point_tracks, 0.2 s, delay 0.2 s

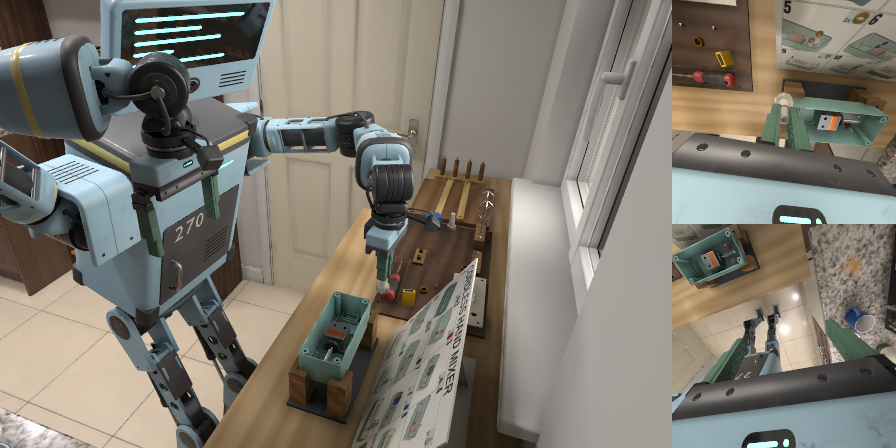R -222 6 668, -2 87 50, -43 44 -79, 110. L 101 101 950, -2 86 51, -46 45 -77, 11. Base. Camera 760, 2 -87 -50
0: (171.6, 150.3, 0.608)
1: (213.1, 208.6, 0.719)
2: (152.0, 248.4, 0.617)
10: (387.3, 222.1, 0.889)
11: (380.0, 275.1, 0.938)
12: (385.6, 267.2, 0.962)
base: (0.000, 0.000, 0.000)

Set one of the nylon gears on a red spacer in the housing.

0: (171.5, 150.5, 0.608)
1: (213.1, 208.7, 0.719)
2: (152.0, 248.6, 0.617)
10: (383.8, 229.1, 0.861)
11: (377.8, 282.1, 0.914)
12: (381.0, 276.7, 0.930)
